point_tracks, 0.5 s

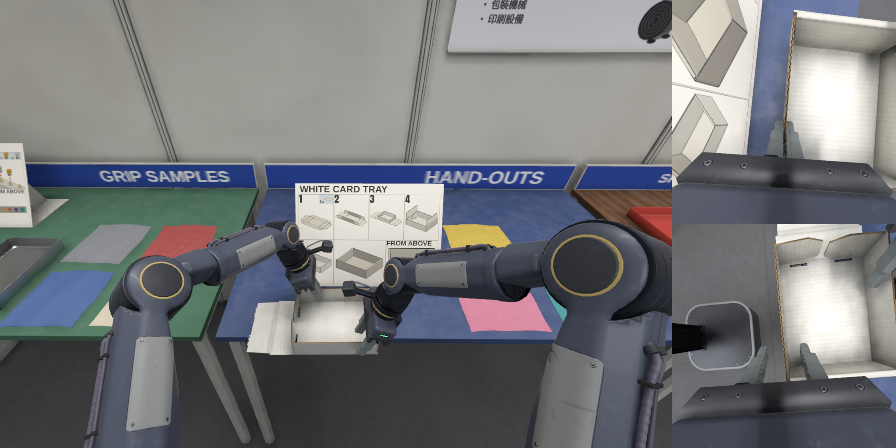R 57 264 715, -34 75 57, 0 -60 80, 45. L -47 192 862, 37 74 56, 1 60 -80, 2. Base. Camera 1511, 0 -80 -61
0: (382.6, 307.2, 0.647)
1: (361.0, 351.7, 0.689)
2: (359.2, 326.1, 0.741)
10: (298.9, 263.4, 0.795)
11: (317.8, 295.8, 0.853)
12: (318.1, 289.5, 0.871)
base: (0.000, 0.000, 0.000)

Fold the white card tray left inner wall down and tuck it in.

0: (374.5, 318.0, 0.668)
1: (354.0, 360.6, 0.711)
2: (352.8, 335.1, 0.762)
10: (298.7, 263.5, 0.795)
11: (317.7, 295.5, 0.854)
12: (318.0, 289.8, 0.870)
